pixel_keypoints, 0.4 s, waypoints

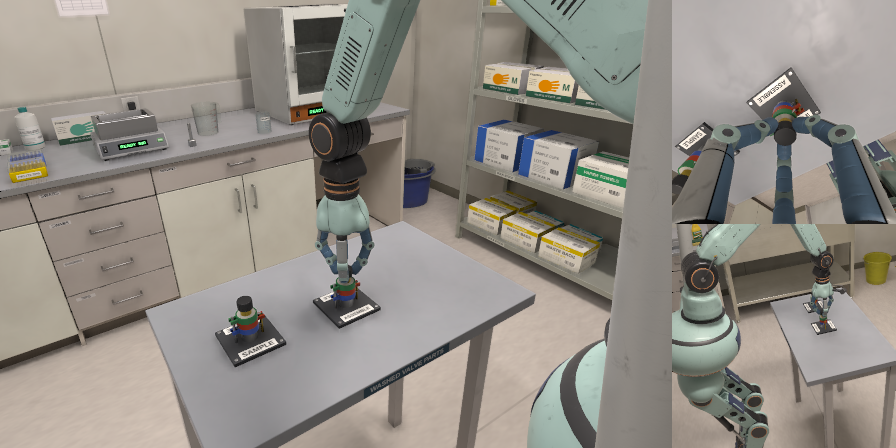R 16 83 811, 4 89 45, 83 22 -51, 20, tips 0 -16 146, 16 10 146, -16 9 146. Base. Camera 524, -3 -89 -45

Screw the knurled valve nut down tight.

R505476498492564492523567505t500490500i509504500m493505500 B500500500
